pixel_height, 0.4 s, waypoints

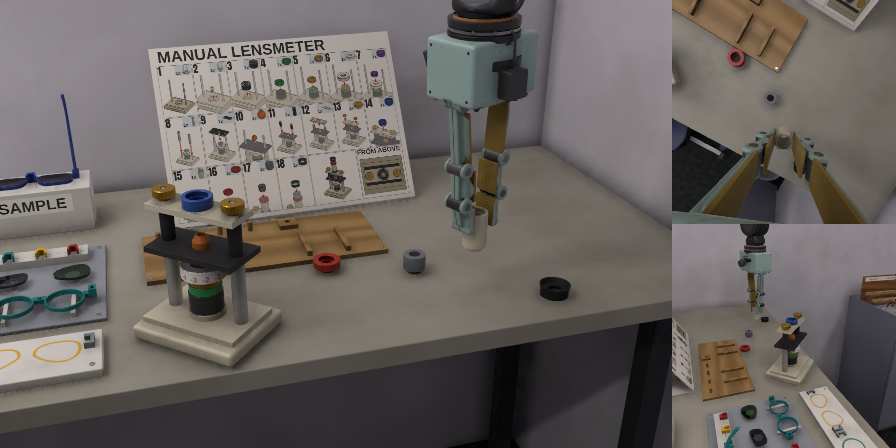R 185 437 976, 2 100 2, 79 -3 61, 32. Base. Camera 547, 0 42 91, 100 1 0

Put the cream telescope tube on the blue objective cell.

R383182170498499502468 B500500500
